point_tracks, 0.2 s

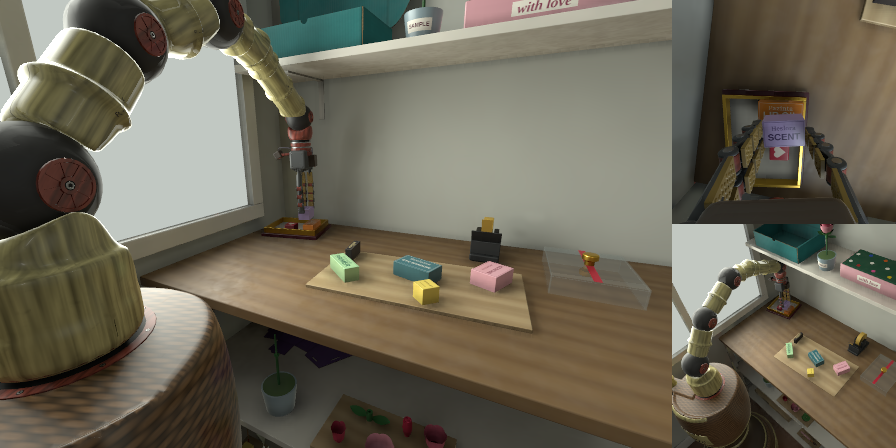R -104 -62 1063, 3 96 27, -21 27 -94, 54. Base. Camera 330, -2 -96 -27
0: (301.4, 167.7, 1.031)
1: (306.8, 201.9, 1.098)
2: (300.1, 206.7, 1.028)
base: (0.000, 0.000, 0.000)

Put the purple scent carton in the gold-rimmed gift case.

0: (296.9, 168.2, 1.050)
1: (302.9, 201.8, 1.116)
2: (294.9, 206.4, 1.050)
